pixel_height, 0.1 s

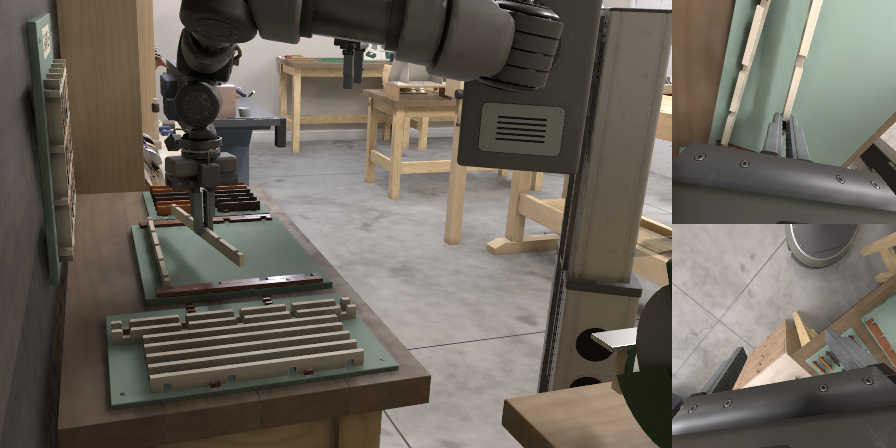R 46 173 1639, 0 100 0, -21 0 -98, 110. L -212 374 1142, 2 100 -3, 87 0 50, 7. Camera 437, 1 30 95, 100 -4 0

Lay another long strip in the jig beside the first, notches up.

R352080264500500500500 L200227050500520500493
